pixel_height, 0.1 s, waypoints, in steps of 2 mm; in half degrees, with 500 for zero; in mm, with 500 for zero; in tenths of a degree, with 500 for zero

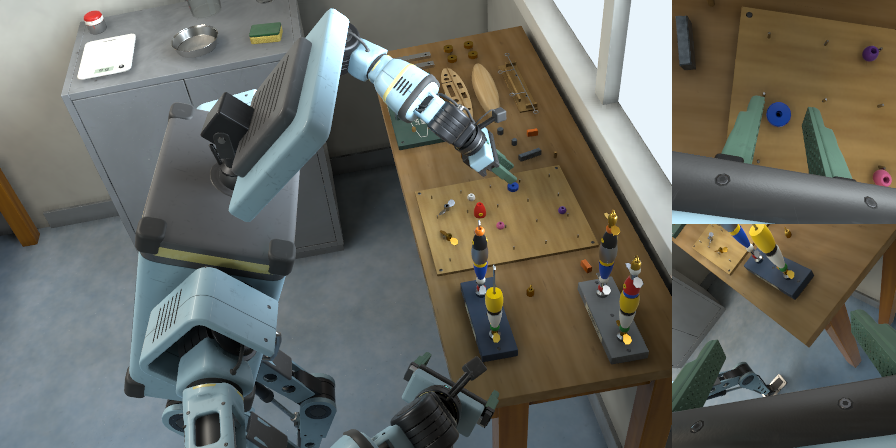R 36 1055 695, 28 60 75, 82 26 -51, 110. L 217 1203 1335, 62 78 1, -1 1 -100, 35. Base. Camera 2126, -11 70 71, 99 15 0

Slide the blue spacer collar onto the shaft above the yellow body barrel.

R458378535500500499500 L512177452500500500500 B499500500
